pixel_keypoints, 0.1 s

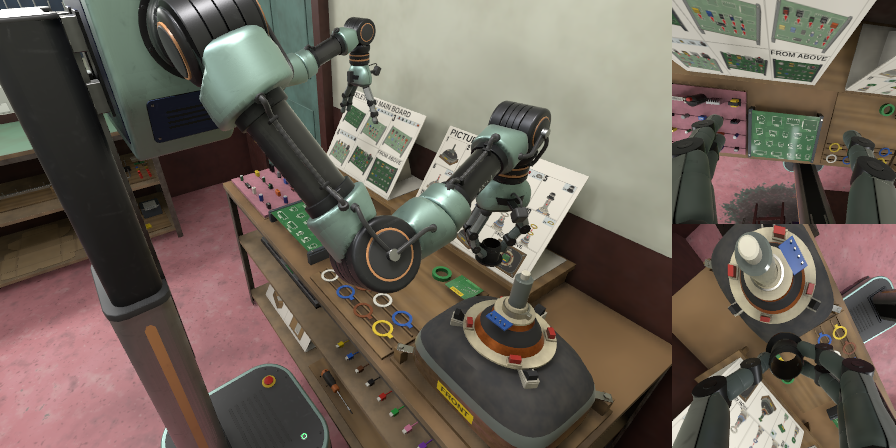R 296 42 737, 5 83 56, -100 6 0, 25, tips 0 -21 145, 12 22 146, -12 22 146. L 75 -350 1228, 4 83 56, 58 44 -69, 126, tips 0 75 145, 12 -74 147, -12 -74 147. Base. Camera 760, -4 -83 -56

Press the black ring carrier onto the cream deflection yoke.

R686433414680523422662525422t500526488i500480493m500482493 L522275500 B500500500
